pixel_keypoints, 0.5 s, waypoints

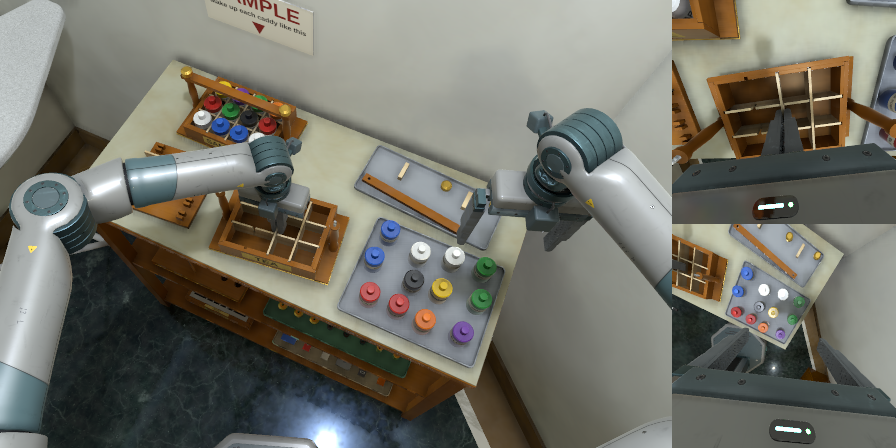R 269 23 848, -4 43 90, 100 8 0, 128. L -122 4 1146, -3 43 90, 96 28 -10, 3. Base. Camera 1087, 3 -43 -90

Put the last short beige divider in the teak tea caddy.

R695468500 L439463502451505501434499502 B500500500
